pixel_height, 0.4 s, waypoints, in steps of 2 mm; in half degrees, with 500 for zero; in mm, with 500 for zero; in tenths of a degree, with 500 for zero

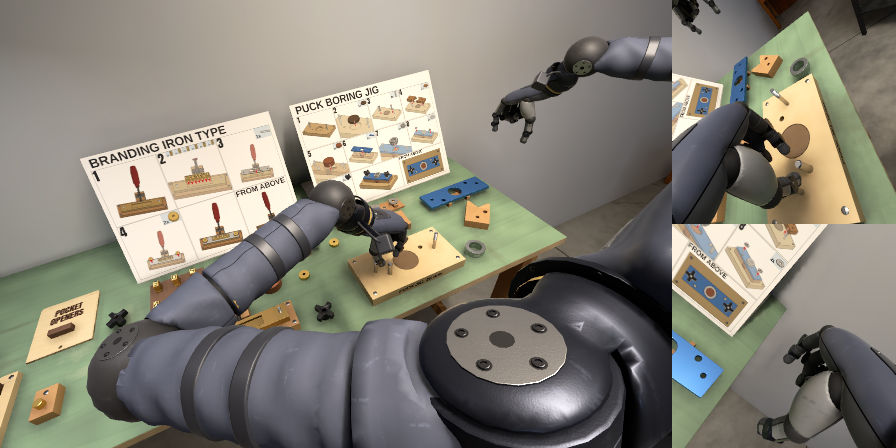R 416 422 785, 0 100 0, -52 0 86, 47, tips 15 5 124, 15 89 126, 6 44 74, -10 40 66, -22 39 60. L 65 500 448, 3 100 3, -81 4 -58, 12, tips 15 -28 124, 15 -66 125, 7 -43 72, -10 -39 63, -21 -38 57. Base. Camera 1454, -6 67 74, 100 9 0

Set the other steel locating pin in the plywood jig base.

R508131516500500500499t499500500i500500500m500500500r500500500l500500500 L371221499498480501501t500500500i500500500m500500501r500500502l500499502 B500500500
